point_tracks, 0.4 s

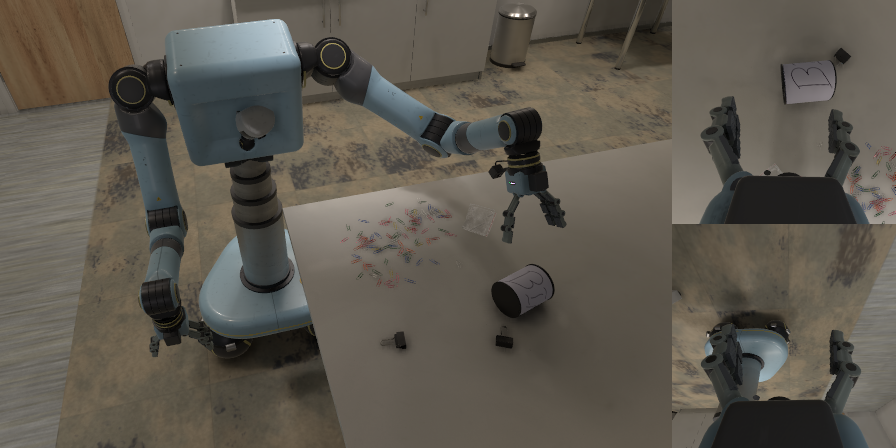R -368 299 1212, -1 65 76, -97 18 -17, 104. L 417 22 1069, 21 95 25, -92 28 -27, 104. Camera 1614, -2 -74 -67
0: (170.7, 322.0, 1.121)
1: (208.4, 341.4, 1.223)
2: (155.8, 352.7, 1.201)
10: (525.1, 178.6, 1.039)
11: (507.4, 241.6, 1.052)
12: (555.0, 225.2, 1.086)

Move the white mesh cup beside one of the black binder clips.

0: (170.8, 322.0, 1.121)
1: (208.4, 341.4, 1.223)
2: (155.8, 352.7, 1.201)
10: (525.2, 179.6, 1.038)
11: (505.8, 242.2, 1.054)
12: (555.9, 227.2, 1.081)
